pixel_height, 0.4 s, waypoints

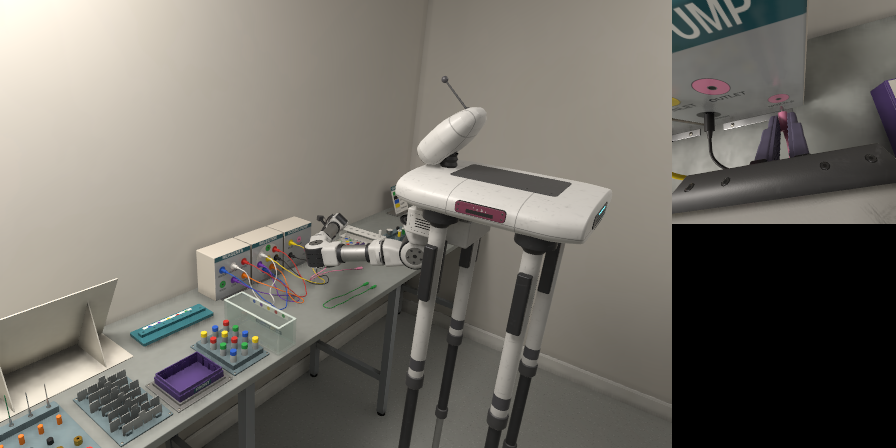R -60 895 2034, -50 77 39, 62 0 78, 11. Base. Camera 966, 2 35 94, 100 -6 0

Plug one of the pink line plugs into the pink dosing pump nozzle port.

R310248071500500500489
